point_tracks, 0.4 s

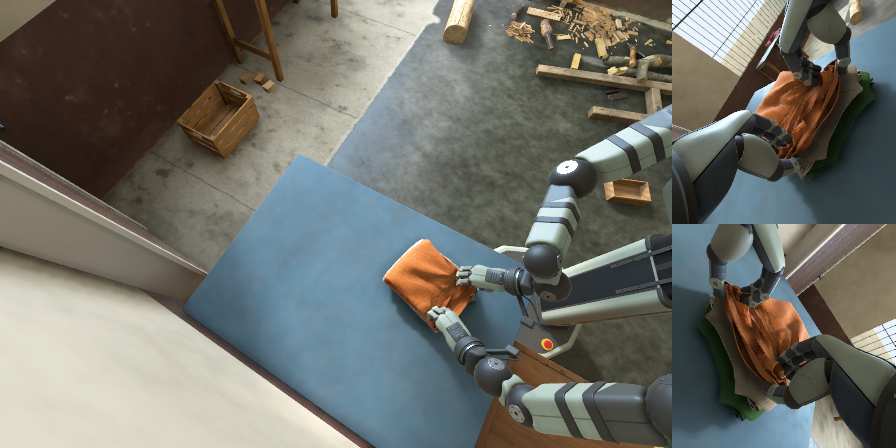R 353 163 844, -11 32 94, -93 -36 2, 25, tips 12 19 104, 18 59 105, 3 56 105, -10 56 103. L 276 253 812, -2 24 97, 43 88 -21, 21, tips 11 -23 104, 17 -56 104, 3 -58 105, -11 -59 101. Base. Camera 1748, -5 -37 -93
0: (492.6, 277.1, 0.731)
1: (474.6, 287.1, 0.844)
2: (458.7, 280.9, 0.845)
3: (0.012, 0.019, 0.104)
4: (0.018, 0.059, 0.105)
5: (0.003, 0.056, 0.105)
6: (-0.010, 0.056, 0.103)
10: (461.0, 324.4, 0.695)
11: (446.2, 328.7, 0.807)
12: (438.1, 313.7, 0.816)
13: (0.011, -0.023, 0.104)
14: (0.017, -0.056, 0.104)
15: (0.003, -0.058, 0.105)
16: (-0.011, -0.059, 0.101)
base: (0.000, 0.000, 0.000)

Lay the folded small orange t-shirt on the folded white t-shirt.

0: (494.2, 278.3, 0.731)
1: (479.5, 289.3, 0.843)
2: (461.3, 282.6, 0.846)
3: (0.013, 0.018, 0.104)
4: (0.018, 0.060, 0.104)
5: (0.003, 0.062, 0.105)
6: (-0.010, 0.062, 0.103)
10: (461.9, 325.7, 0.694)
11: (449.5, 334.4, 0.802)
12: (438.8, 315.1, 0.815)
13: (0.012, -0.019, 0.105)
14: (0.017, -0.063, 0.105)
15: (0.003, -0.063, 0.105)
16: (-0.010, -0.066, 0.102)
